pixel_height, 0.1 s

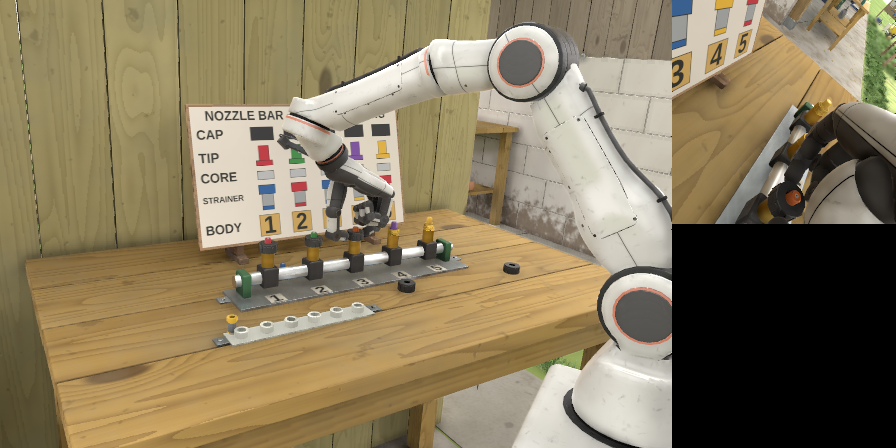R 61 381 1162, 3 100 0, 81 -3 59, 22, tips 23 36 154, 24 97 156, 9 63 97, -14 57 87, -31 56 78. Base. Camera 467, 1 29 96, 100 -5 0

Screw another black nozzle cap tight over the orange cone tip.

R355238087501455500499t501501500i500500500m500499507r500500503l500501505 B500500500
